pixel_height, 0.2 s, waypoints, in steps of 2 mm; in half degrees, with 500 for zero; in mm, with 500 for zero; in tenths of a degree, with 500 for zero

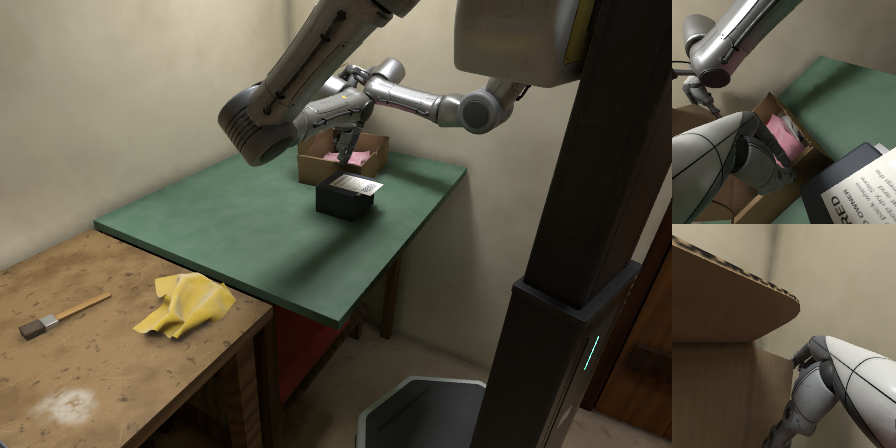R 13 362 1480, -58 74 32, -12 -47 87, 71, tips 9 -10 133, 16 108 136, 7 47 80, -11 44 71. L 33 458 1139, -13 99 7, -46 1 -89, 0, tips 17 -40 134, 17 -60 135, 7 -48 74, -11 -45 65. Base. Camera 1350, 1 50 87, 100 -3 0

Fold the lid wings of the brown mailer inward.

R335092495500500500501t500500500i500505498m500500500r500500500 L343161445500500500500t504487496i502513495m500500499r500500500 B500500500
